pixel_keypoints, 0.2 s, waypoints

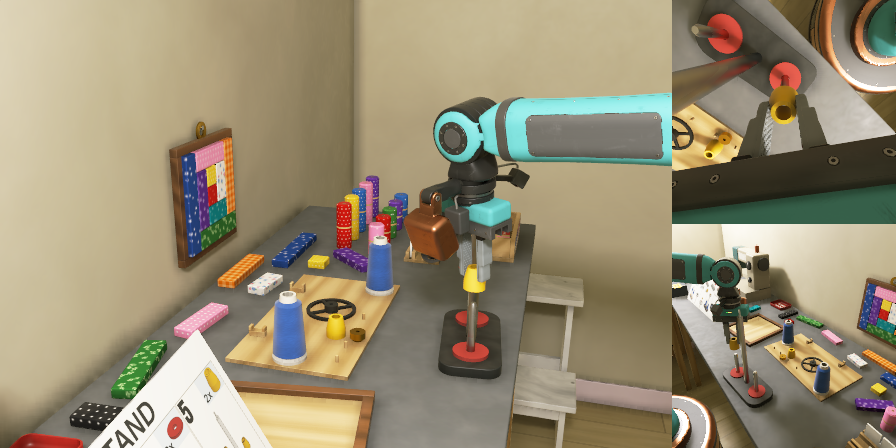R 216 71 1097, 10 92 38, 60 24 -76, 26. Base. Camera 572, 0 -95 -31

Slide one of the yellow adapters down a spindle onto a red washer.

R634469504627570502646581506 B500500500
